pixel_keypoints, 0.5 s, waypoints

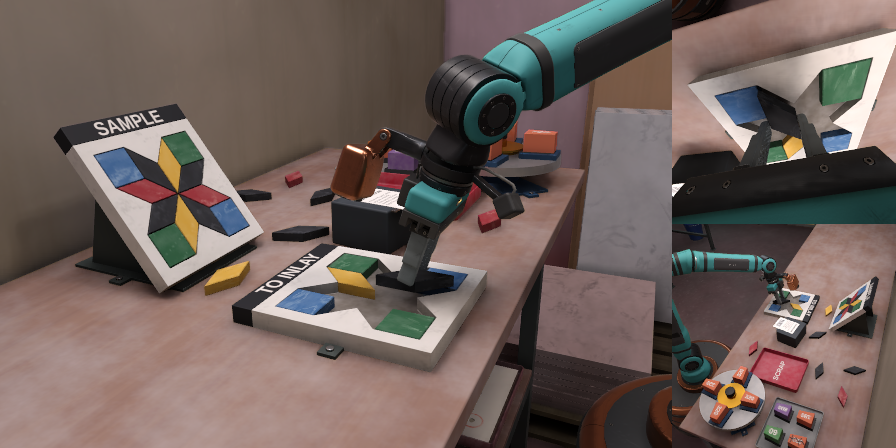R 101 56 762, -23 86 45, -47 31 -83, 37. Camera 367, -3 -94 -34

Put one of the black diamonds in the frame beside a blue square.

R606448503584561498570582508
